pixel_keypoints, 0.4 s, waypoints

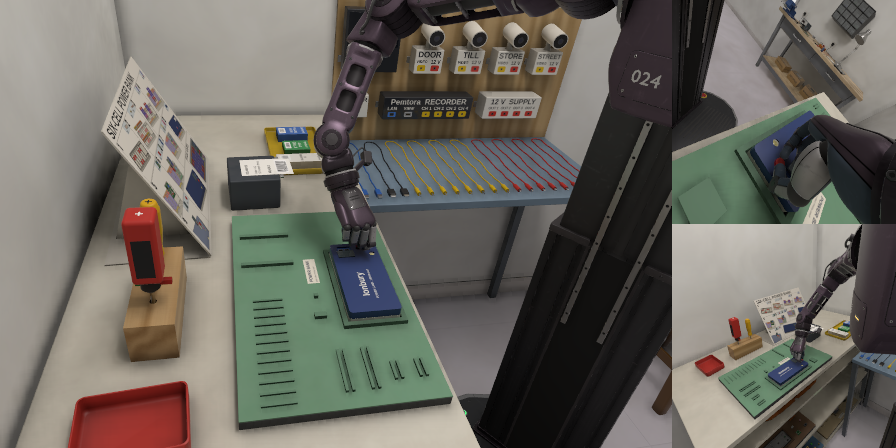R 42 42 947, -6 82 57, 51 51 -69, 4, tips 15 26 91, 16 46 92, 6 38 54, -8 35 48, -18 34 44. Base. Camera 603, 7 -83 -55

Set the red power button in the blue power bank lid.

R526456500519533499524540504t501505498i501496498m500500500r500499501l500500501 B500500500
